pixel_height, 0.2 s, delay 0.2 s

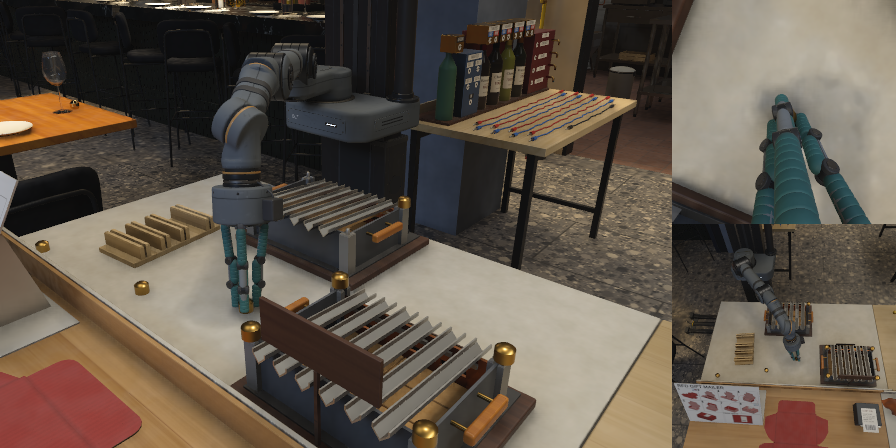R -154 524 832, 1 96 -27, -84 -14 -52, 25. Base. Camera 544, 0 41 91, 100 0 0

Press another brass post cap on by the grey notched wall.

R262266077501489500492 B500500500
